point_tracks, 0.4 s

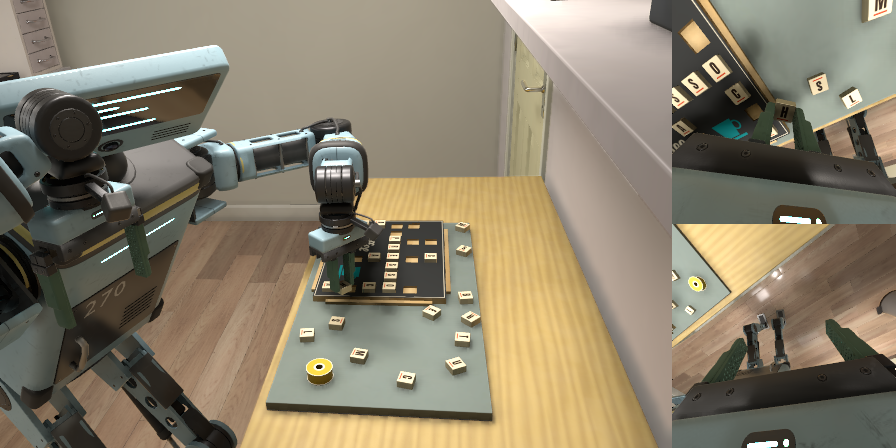R -279 81 727, 7 90 44, -47 42 -78, 110. L 12 115 1191, 6 90 42, -78 31 -55, 26. Base. Camera 1505, -7 -90 -44
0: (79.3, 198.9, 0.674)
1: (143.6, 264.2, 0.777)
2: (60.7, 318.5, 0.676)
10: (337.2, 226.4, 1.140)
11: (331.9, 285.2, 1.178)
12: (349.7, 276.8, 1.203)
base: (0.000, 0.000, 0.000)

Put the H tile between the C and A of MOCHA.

0: (79.4, 199.1, 0.674)
1: (143.6, 264.4, 0.777)
2: (60.7, 318.7, 0.676)
10: (342.0, 219.5, 1.184)
11: (344.7, 274.7, 1.226)
12: (347.2, 269.9, 1.243)
